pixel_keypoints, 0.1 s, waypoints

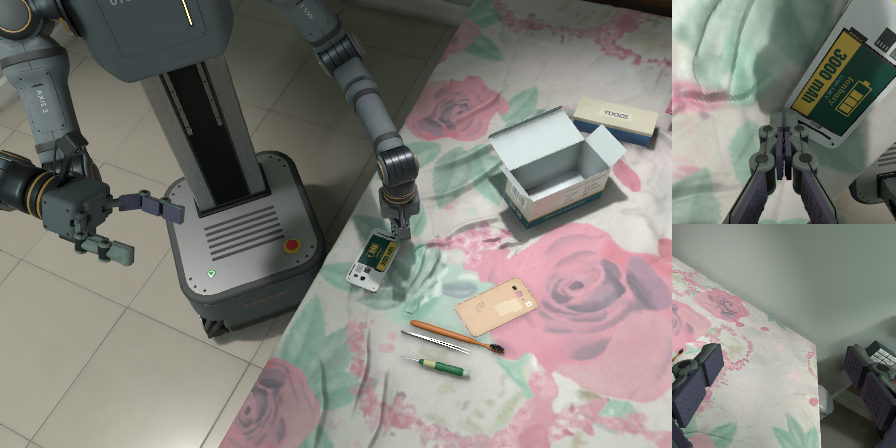R -220 14 808, 93 31 -18, -31 41 -86, 106. L 140 21 1409, 10 57 82, -99 13 4, 0. Camera 1204, -11 -57 -82

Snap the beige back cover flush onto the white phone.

R242472499349486500295551500 L562465501558509505568518497
